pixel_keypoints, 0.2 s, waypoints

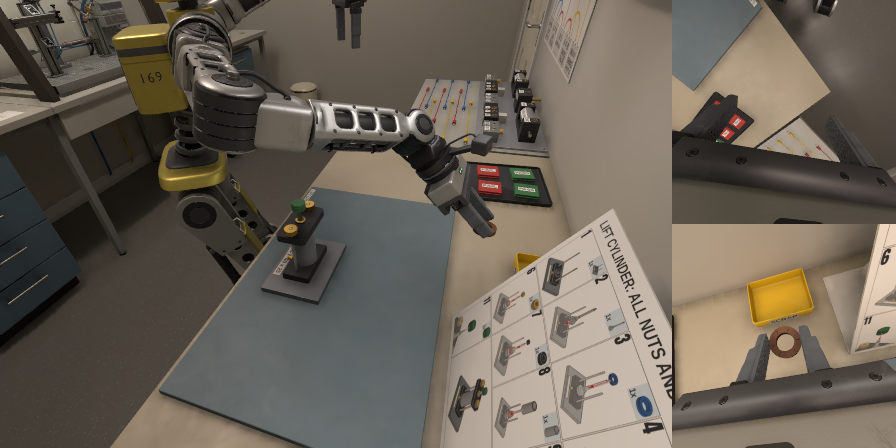R 263 -3 627, 68 70 22, -36 57 -74, 37. L 31 -470 901, 5 80 60, -28 -57 78, 110. Base. Camera 526, -5 -80 -60

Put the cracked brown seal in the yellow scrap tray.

R635436499675499491675522503 L510142500
